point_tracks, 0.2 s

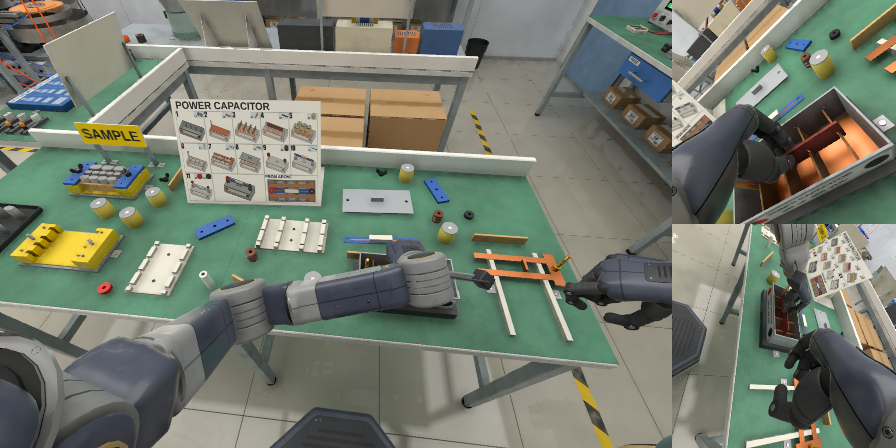R 407 143 452, 0 64 77, -86 -39 33, 13, tips 17 27 106, 17 66 108, 6 44 74, -10 40 66, -22 40 59. L 160 113 643, 1 60 80, -11 80 -59, 0, tips 15 -40 124, 23 -53 125, 6 -53 125, -10 -43 56, -22 -42 51. Base. Head 6 50. Camera 647, 0 -64 -77
0: (655.0, 274.8, 0.360)
1: (601.6, 317.4, 0.447)
2: (578.1, 307.2, 0.457)
3: (0.017, 0.027, 0.106)
4: (0.017, 0.066, 0.108)
5: (0.006, 0.044, 0.074)
6: (-0.010, 0.040, 0.066)
7: (-0.022, 0.040, 0.059)
10: (417.5, 244.5, 0.546)
11: (405.8, 276.9, 0.637)
12: (405.4, 269.0, 0.649)
13: (0.015, -0.040, 0.124)
14: (0.023, -0.053, 0.125)
15: (0.006, -0.053, 0.125)
16: (-0.010, -0.043, 0.056)
17: (-0.022, -0.042, 0.051)
base: (0.000, 0.000, 0.000)
head: (0.110, 0.874)

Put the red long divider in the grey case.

0: (654.9, 274.7, 0.360)
1: (601.6, 317.3, 0.447)
2: (578.0, 307.1, 0.457)
3: (0.018, 0.027, 0.106)
4: (0.018, 0.066, 0.107)
6: (-0.010, 0.040, 0.065)
7: (-0.021, 0.040, 0.059)
10: (417.1, 246.3, 0.551)
11: (405.3, 278.2, 0.641)
12: (405.0, 270.3, 0.653)
13: (0.017, -0.059, 0.116)
14: (0.021, -0.043, 0.121)
15: (0.005, -0.043, 0.120)
16: (-0.011, -0.042, 0.056)
17: (-0.021, -0.041, 0.051)
